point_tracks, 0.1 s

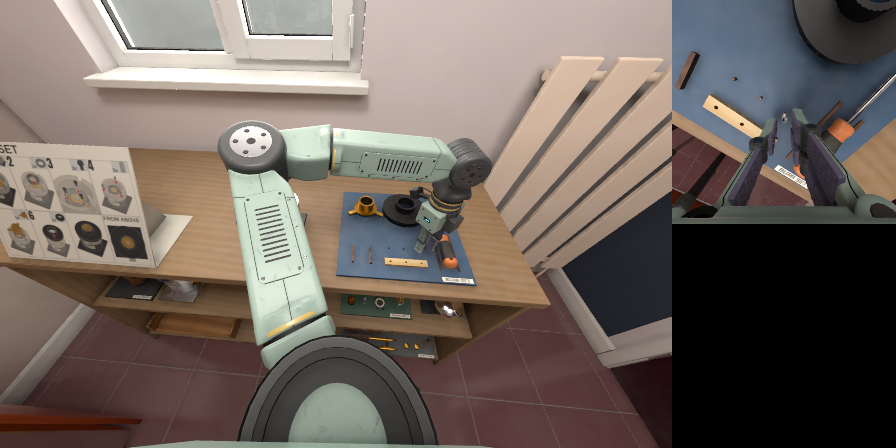R 231 54 590, -1 67 74, 84 -40 37, 17. Base. Camera 520, 0 -67 -74
0: (438.6, 211.3, 0.501)
1: (417.7, 246.7, 0.583)
2: (427.5, 240.6, 0.597)
base: (0.000, 0.000, 0.000)

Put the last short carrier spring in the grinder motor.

0: (438.2, 212.4, 0.504)
1: (417.3, 247.4, 0.586)
2: (427.2, 241.3, 0.600)
